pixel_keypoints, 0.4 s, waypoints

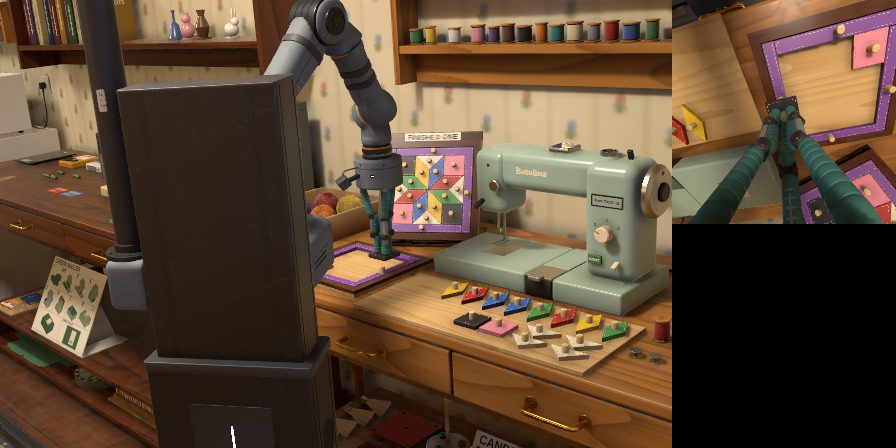R 104 49 1761, 8 96 27, -95 -1 31, 10. Base. Camera 1376, -8 -96 -28

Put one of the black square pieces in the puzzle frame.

R520436562528512562520512561 B500500500
